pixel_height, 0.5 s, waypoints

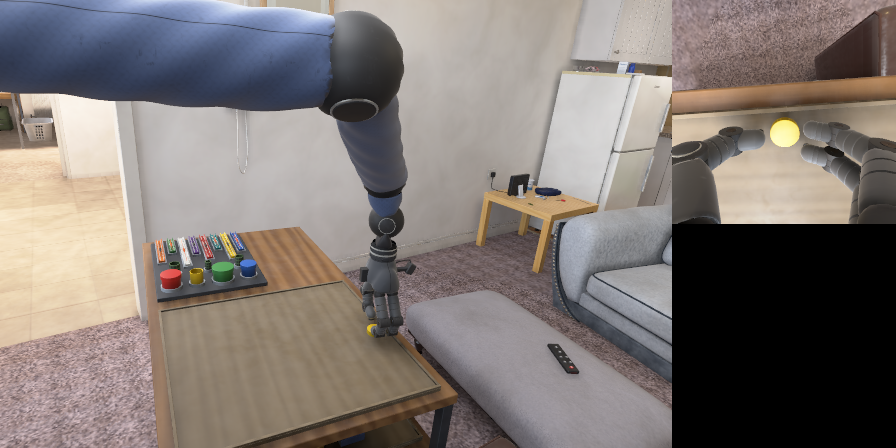R 124 588 893, 0 100 -1, 28 -1 -96, 42, tips 0 -33 159, 15 31 160, -15 32 160. Base. Camera 616, 2 35 94, 100 -5 0

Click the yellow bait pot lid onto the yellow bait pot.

R374329014501500500500t500500500i500500500m500500500 B500500500
